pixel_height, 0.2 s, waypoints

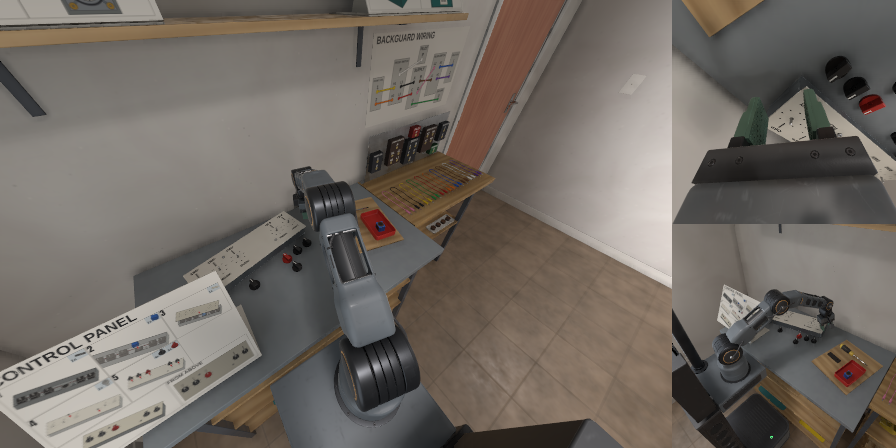R -121 626 704, -2 98 17, 13 18 -98, 46. Base. Camera 750, 0 71 71, 100 0 0

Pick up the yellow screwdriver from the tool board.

R318207117504490498500 B500500500
